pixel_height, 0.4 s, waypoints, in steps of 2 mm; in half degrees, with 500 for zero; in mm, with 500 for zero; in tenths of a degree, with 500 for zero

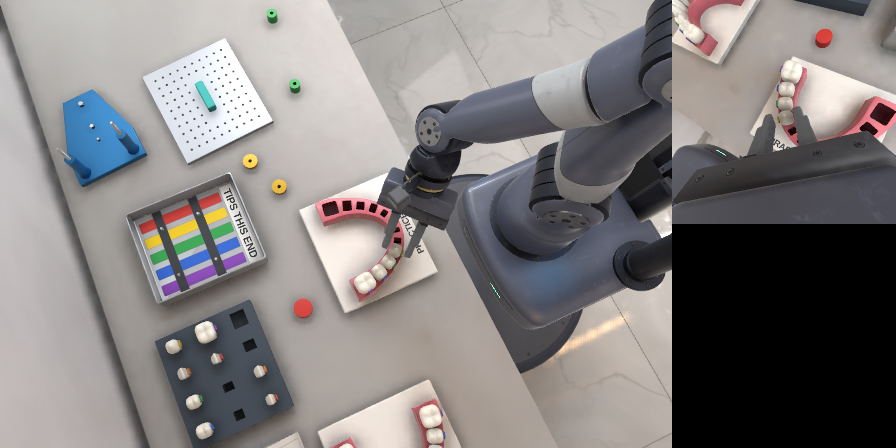R 104 936 232, -24 79 -56, -92 1 40, 29. Base. Camera 1868, 0 96 27, 100 0 0

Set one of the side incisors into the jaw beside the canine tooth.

R363268486500476500502 B500500500
